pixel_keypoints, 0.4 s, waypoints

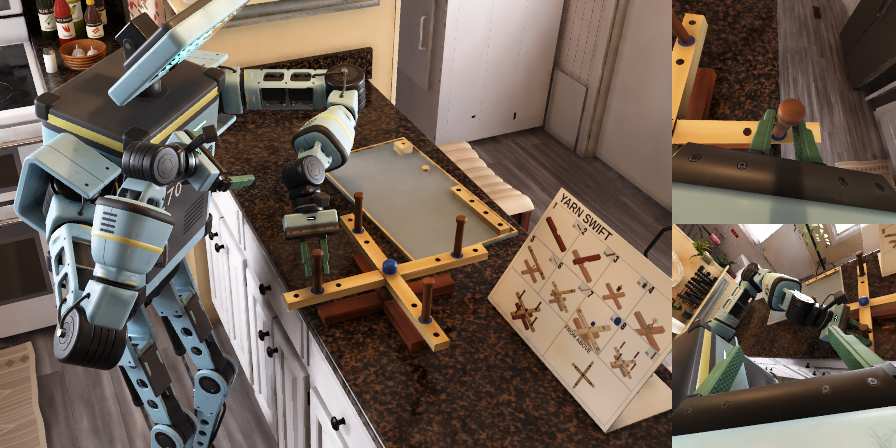R -206 -123 1553, 51 -10 85, 65 69 -30, 110. L -39 97 1707, 15 97 -17, -98 12 -17, 25. Base. Camera 1209, 1 -82 -58

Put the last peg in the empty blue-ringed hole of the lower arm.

R350405500371368500413436500 L471483500468569500492564501 B500500500
